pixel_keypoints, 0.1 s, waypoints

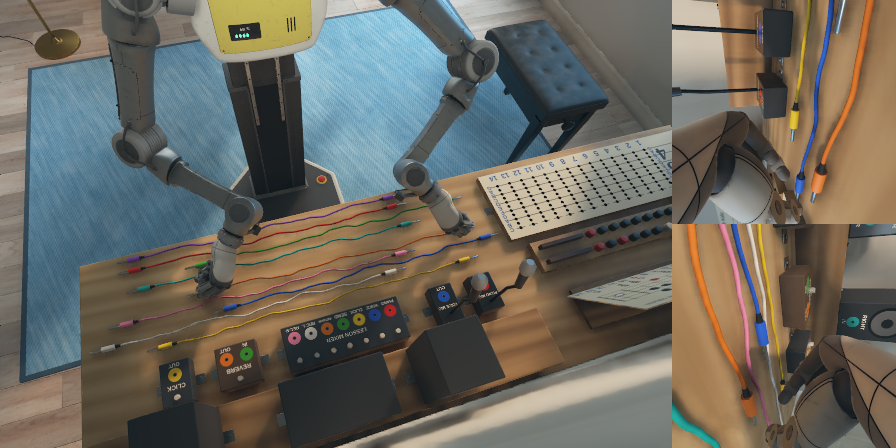R -350 162 1060, -78 46 42, 27 86 -44, 13, tips 15 30 134, 16 71 136, 7 47 80, -11 43 71. L 366 -1 1175, 74 13 66, -24 -86 44, 13, tips 15 -30 134, 16 -71 135, 7 -47 80, -11 -44 71. Base. Camera 1074, 4 -47 -88

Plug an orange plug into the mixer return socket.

R398567519366586518368603519t500500500i500500499m500500500r500500500 L599494517621498514625508517t500500500i500500500m500500499r500500500 B500500500
